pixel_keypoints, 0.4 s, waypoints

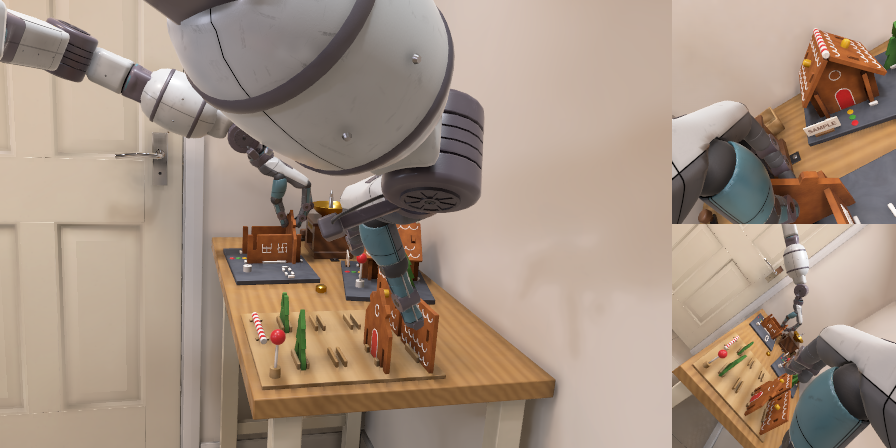R 58 59 748, 17 78 61, -35 -53 77, 119, tips 21 -14 152, 30 130 154, 6 130 155. L -114 -11 1659, -1 97 23, -95 6 -31, 12, tips 20 -40 154, 30 -72 155, 6 -73 154. Base. Camera 480, 6 -97 -22

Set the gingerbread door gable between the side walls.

R534451500t500500500i500500500m500500500 L455424500447493499463492501t501503500i500492499m500494500 B500500500
